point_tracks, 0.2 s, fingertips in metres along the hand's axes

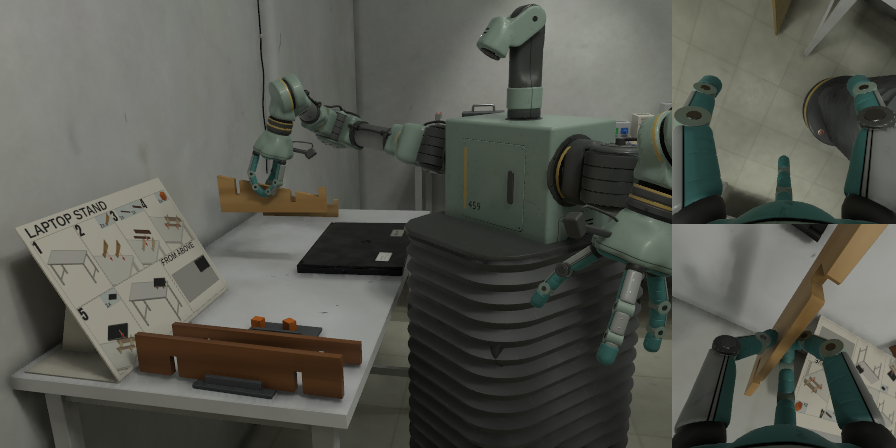R -174 -79 1388, -27 90 33, -27 26 -93, 4, tips 0 -15 145, 6 6 143, -3 6 144. L 319 128 701, -30 93 23, -63 -37 69, 142, tips 0 82 147, 70 -41 147, -71 -41 146. Base. Camera 1245, -5 -96 -27
0: (274.3, 142.7, 1.348)
1: (264.8, 189.0, 1.400)
2: (260.8, 191.1, 1.377)
3 thumb: (0.000, -0.015, 0.145)
4 index: (0.006, 0.006, 0.143)
5 middle: (-0.003, 0.006, 0.144)
10: (638.8, 237.4, 0.674)
11: (539.6, 297.7, 0.757)
12: (665.6, 364.2, 0.646)
13 thumb: (0.000, 0.082, 0.147)
14 index: (0.070, -0.041, 0.147)
15 middle: (-0.071, -0.041, 0.146)
base: (0.000, 0.000, 0.000)

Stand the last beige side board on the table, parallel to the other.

0: (276.5, 144.5, 1.422)
1: (270.9, 186.9, 1.492)
2: (261.2, 192.3, 1.433)
3 thumb: (0.000, 0.020, 0.119)
4 index: (-0.028, -0.017, 0.103)
5 middle: (0.031, -0.018, 0.101)
10: (638.9, 237.5, 0.674)
11: (539.6, 297.8, 0.757)
12: (665.6, 364.3, 0.646)
14 index: (0.071, -0.041, 0.147)
